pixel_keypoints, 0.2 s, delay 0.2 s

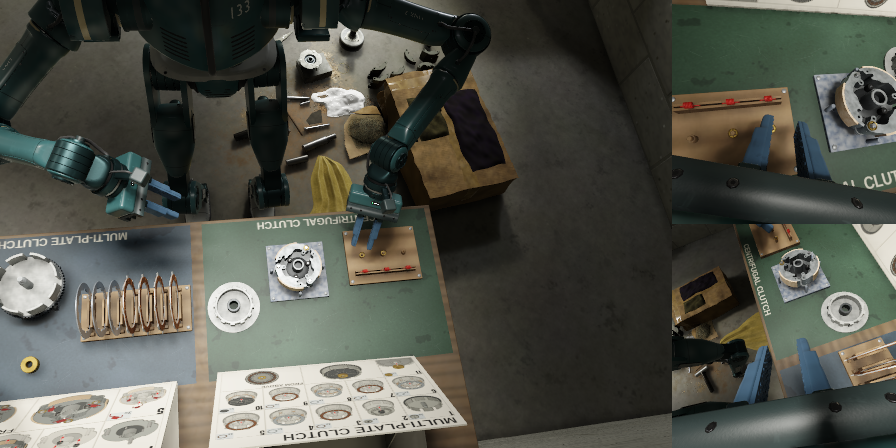R -313 -36 1069, 57 32 76, -1 93 -38, 29. L 58 38 1230, -23 86 45, -97 -23 -6, 24. Base. Camera 2036, 13 -37 -92

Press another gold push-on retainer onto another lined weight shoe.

R282436500 L541463517518530517537537517 B500500500
